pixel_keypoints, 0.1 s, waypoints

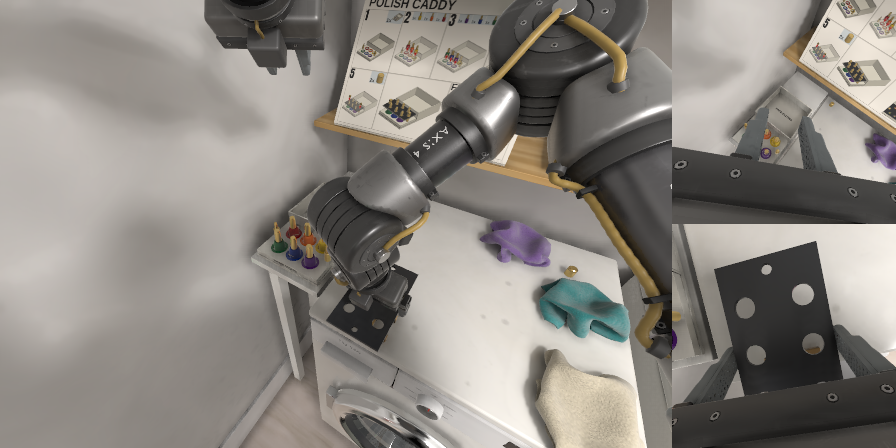R 77 140 548, 20 49 85, 84 36 -41, 104. L -64 -217 380, 4 -4 100, 100 4 -4, 35. Base. Head -3 41. Camera 557, 0 -75 -66

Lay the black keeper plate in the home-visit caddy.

R533556457512572464569613466 L425159498 B500500500 E505497
